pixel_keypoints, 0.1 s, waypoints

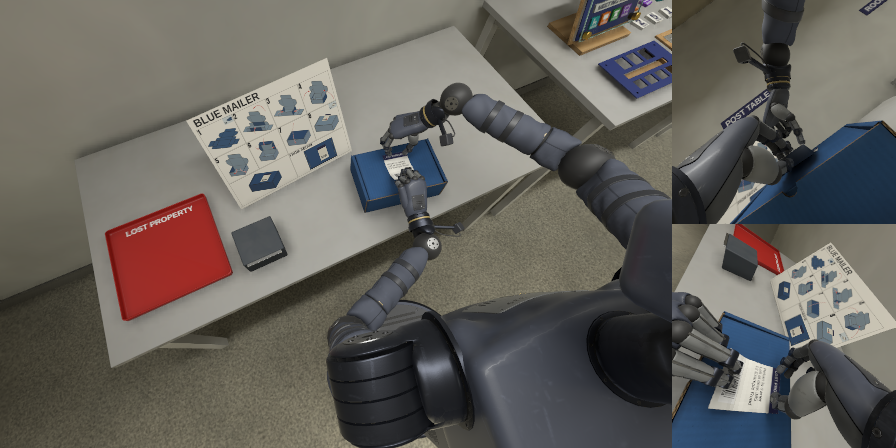R 183 -218 908, 1 38 92, -100 -8 4, 30, tips 15 25 124, 24 69 125, 6 69 125, -10 40 67, -21 40 59. L 204 -139 889, -22 -58 78, 6 79 61, 0, tips 15 -41 124, 24 -52 125, 6 -52 125, -10 -43 56, -22 -42 51. Base. Camera 880, -1 -38 -92

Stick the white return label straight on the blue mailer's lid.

R568355515569396513551394514t500500500i500500500m500500500r500500500l499500500 L586459499568432499569423499t500492497i499504498m499505498r500501501l500500500 B500500500
